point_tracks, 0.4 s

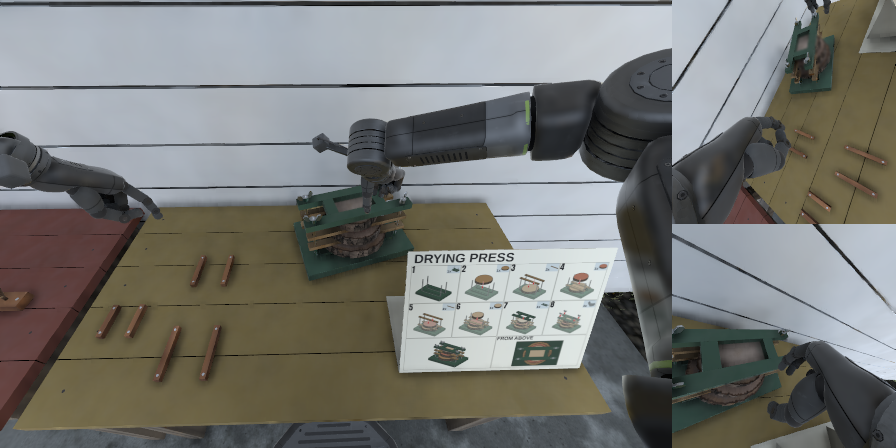R 88 -58 628, 0 68 73, 46 -65 61, 49, tips 15 15 124, 24 79 125, 6 79 125, -10 40 66, -21 39 59. L -385 6 468, -11 79 60, -53 46 -71, 0, tips 33 -78 94, 28 -110 121, 5 -40 64, -10 -37 59, -22 -37 55. Base. Camera 684, 0 -68 -73
0: (378.2, 154.4, 0.541)
1: (366.5, 207.5, 0.607)
2: (377.5, 190.3, 0.649)
3: (0.015, 0.015, 0.124)
4: (0.024, 0.079, 0.125)
5: (0.006, 0.079, 0.125)
6: (-0.010, 0.040, 0.066)
7: (-0.021, 0.039, 0.059)
10: (85.9, 163.3, 0.396)
11: (110.0, 229.3, 0.460)
12: (122.7, 223.9, 0.475)
13: (0.033, -0.078, 0.094)
14: (0.028, -0.110, 0.121)
15: (0.005, -0.040, 0.064)
16: (-0.010, -0.037, 0.059)
17: (-0.022, -0.037, 0.055)
base: (0.000, 0.000, 0.000)

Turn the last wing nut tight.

0: (393.4, 149.9, 0.569)
1: (387.8, 202.1, 0.634)
2: (383.1, 183.9, 0.680)
10: (86.2, 163.3, 0.396)
11: (110.1, 229.2, 0.460)
12: (122.8, 223.8, 0.475)
13: (0.033, -0.078, 0.095)
14: (0.029, -0.109, 0.121)
16: (-0.010, -0.038, 0.059)
